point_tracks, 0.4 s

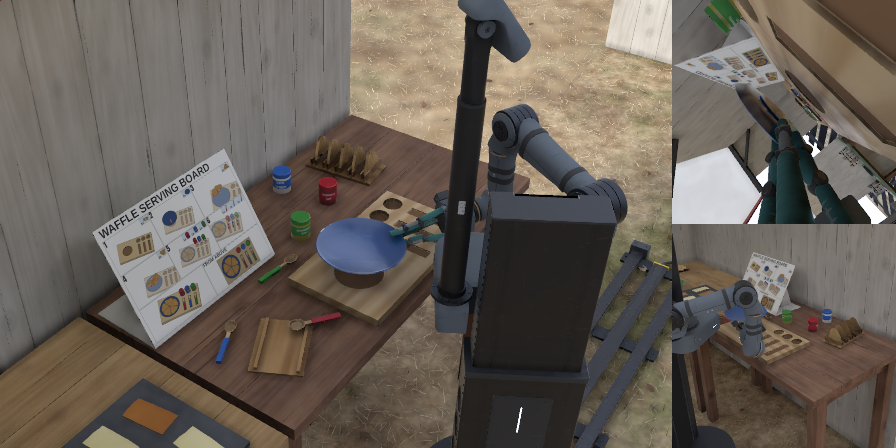R 144 35 2214, -91 31 -29, 6 77 63, 19. Base. Camera 1468, 0 -79 -61
0: (437.0, 222.3, 2.249)
1: (393.9, 231.4, 2.202)
2: (394.2, 243.4, 2.227)
base: (0.000, 0.000, 0.000)

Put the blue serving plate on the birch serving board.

0: (435.4, 228.0, 2.258)
1: (392.1, 241.7, 2.220)
2: (393.6, 251.7, 2.243)
